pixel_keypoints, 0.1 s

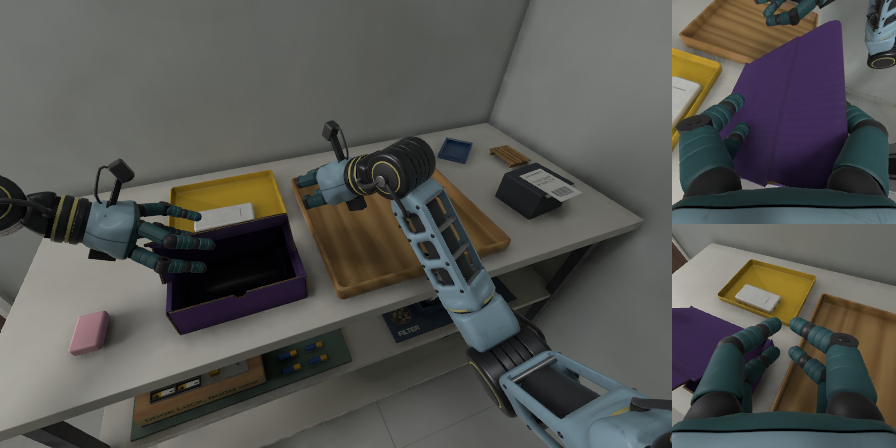R -47 -70 589, -60 1 80, 71 -45 54, 7, tips 19 -10 132, 19 13 131, -19 13 131, -19 -12 131. L -218 24 486, 76 20 62, 50 42 -76, 82, tips 19 50 131, 19 -49 131, -19 -49 131, -19 49 131. Base. Head -16 42. Camera 520, 0 -74 -68

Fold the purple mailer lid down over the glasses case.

R466397528437439536445433529t500506500i500496500m500495500r500505500 L264499502365547496354501504t499499501i500500500m500503501r500500500 B500500500 E500500
